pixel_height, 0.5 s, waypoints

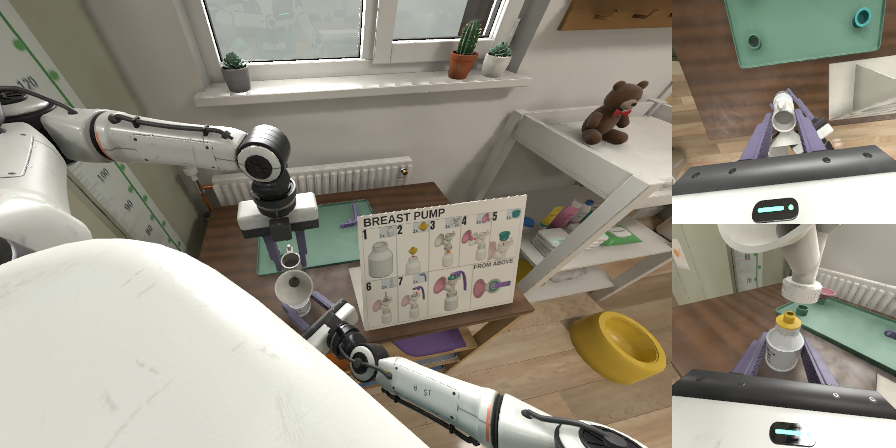R -104 596 299, -65 36 67, 72 0 70, 59. L -97 427 301, 0 100 1, 98 0 21, 41. Base. Head 38 46. Camera 627, 0 72 70, 100 0 0

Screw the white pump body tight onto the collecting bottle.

R296298031500500500490 L290267187499505500490 B500500500 E497500
